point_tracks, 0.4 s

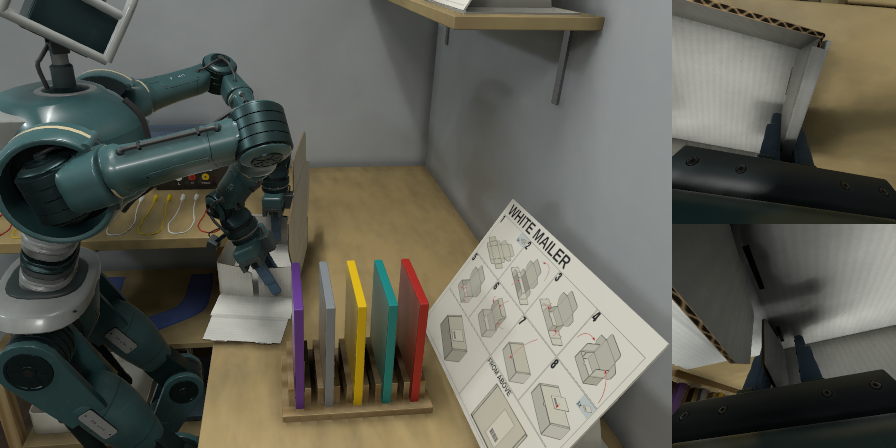R -126 126 1175, 45 82 37, 7 -44 90, 27. L -146 26 1383, -1 90 43, 6 -43 90, 9. Base. Camera 664, 2 -90 -44
0: (246.7, 236.5, 1.131)
1: (273.3, 288.6, 1.153)
2: (277.1, 276.6, 1.196)
10: (274.2, 188.7, 1.332)
11: (277.0, 230.9, 1.396)
12: (275.2, 236.2, 1.370)
base: (0.000, 0.000, 0.000)

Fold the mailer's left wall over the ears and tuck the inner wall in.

0: (256.8, 224.5, 1.171)
1: (279.8, 276.2, 1.195)
2: (283.4, 264.3, 1.239)
10: (274.6, 189.3, 1.333)
11: (276.7, 231.8, 1.397)
12: (275.0, 236.6, 1.372)
